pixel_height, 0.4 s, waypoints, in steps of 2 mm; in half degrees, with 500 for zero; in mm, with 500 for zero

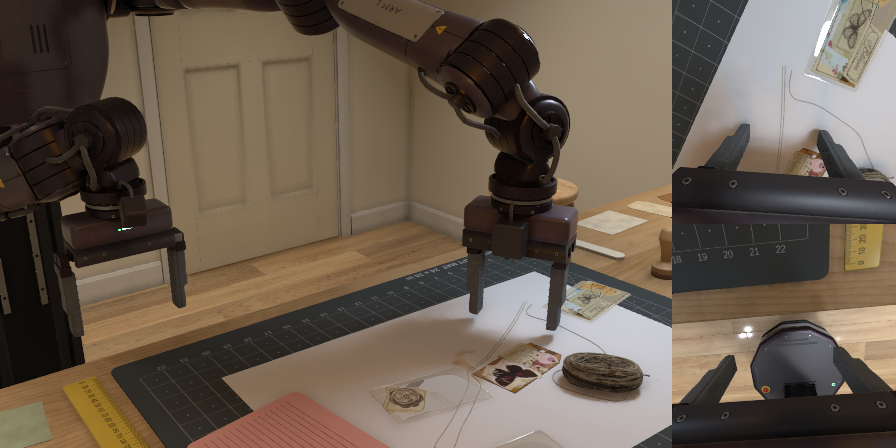R -249 361 749, 0 100 0, -83 0 -56, 110. L 189 358 721, 0 100 0, 87 0 -50, 76. Camera 1135, -1 33 94, 100 3 0

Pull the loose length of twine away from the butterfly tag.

R128309387500500500500 L510310387500500500437
